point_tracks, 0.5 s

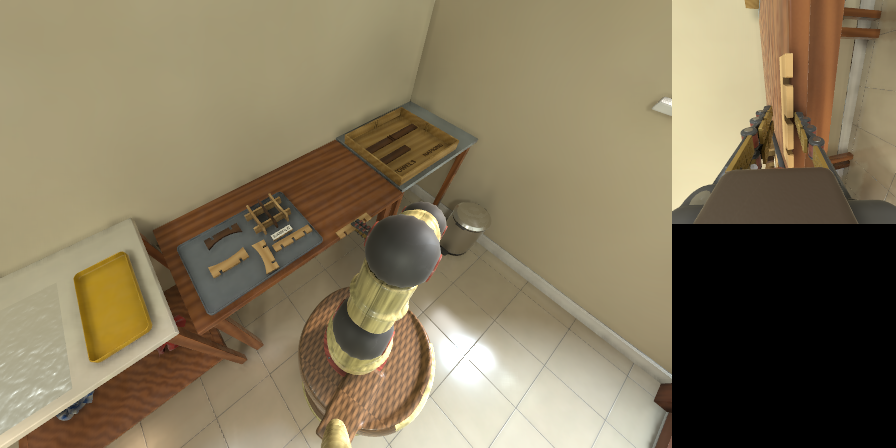R 101 16 1141, -60 -49 63, 15 70 70, 35. Base. Camera 965, 0 -57 -82
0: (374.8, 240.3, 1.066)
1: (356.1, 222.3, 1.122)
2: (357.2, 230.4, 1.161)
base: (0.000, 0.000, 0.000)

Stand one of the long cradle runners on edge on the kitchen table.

0: (374.8, 240.2, 1.066)
1: (356.4, 224.9, 1.134)
2: (356.8, 227.9, 1.148)
